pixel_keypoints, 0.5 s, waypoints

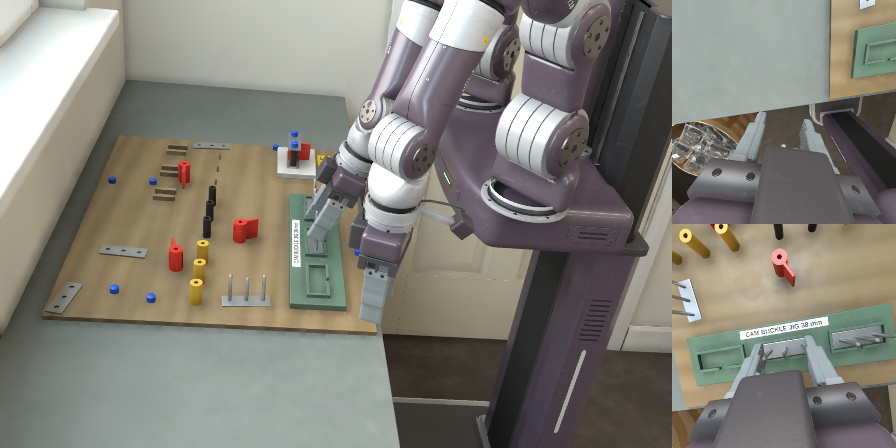R -33 -3 1341, -49 76 43, -6 -52 85, 57. L 54 100 1022, -11 85 52, 29 -47 83, 50. Base. Camera 759, 11 -85 -52

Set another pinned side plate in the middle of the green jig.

R515415500481517497479477504 L553496500 B500500500
